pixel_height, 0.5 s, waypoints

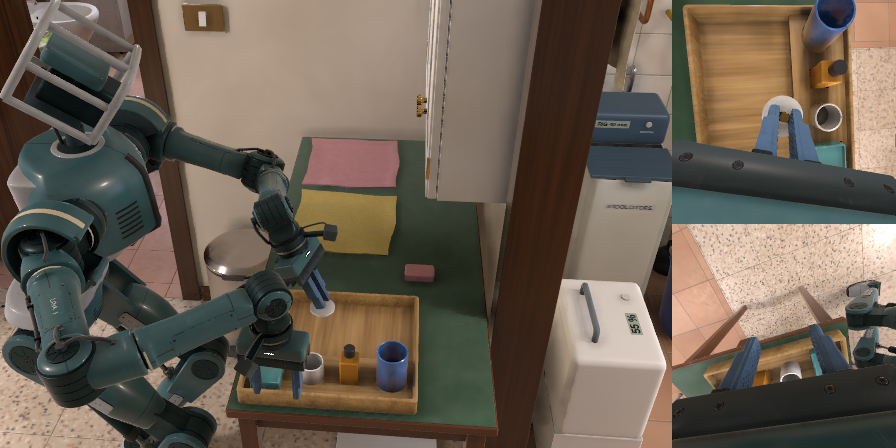R -117 953 843, 0 100 0, -98 0 19, 58. L -47 965 1080, 40 90 -16, -37 0 -93, 13. Base. Camera 1116, -1 59 81, 100 2 0

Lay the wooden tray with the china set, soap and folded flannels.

R277387162500500500500 L321298149500500500487 B492456499
